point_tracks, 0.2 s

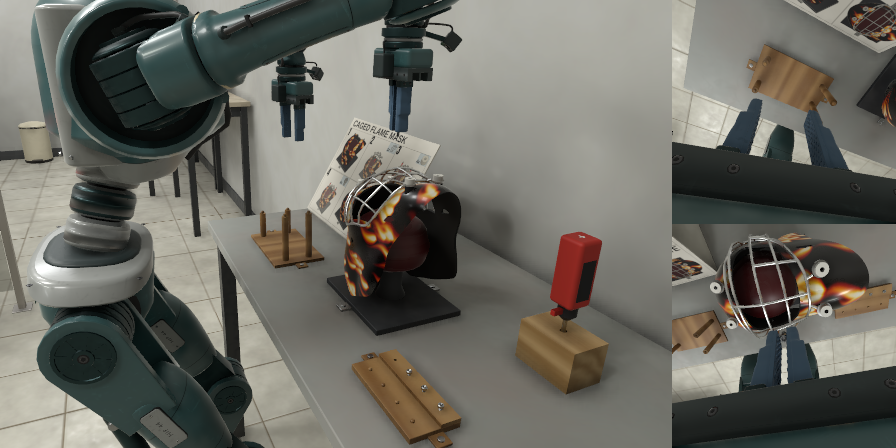R 106 -169 850, -1 94 34, 42 31 -85, 8. L -101 -211 1178, -1 94 35, 59 29 -76, 46. Base. Camera 489, 2 -94 -35
0: (401.7, 47.9, 0.809)
1: (393.5, 121.8, 0.862)
2: (402.1, 124.2, 0.838)
10: (290.7, 79.9, 1.135)
11: (299.4, 135.2, 1.152)
12: (284.6, 130.8, 1.203)
base: (0.000, 0.000, 0.000)

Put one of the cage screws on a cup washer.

0: (398.4, 60.6, 0.866)
1: (392.3, 129.5, 0.916)
2: (398.1, 131.3, 0.899)
10: (290.7, 80.0, 1.135)
11: (299.3, 135.3, 1.152)
12: (284.6, 130.9, 1.203)
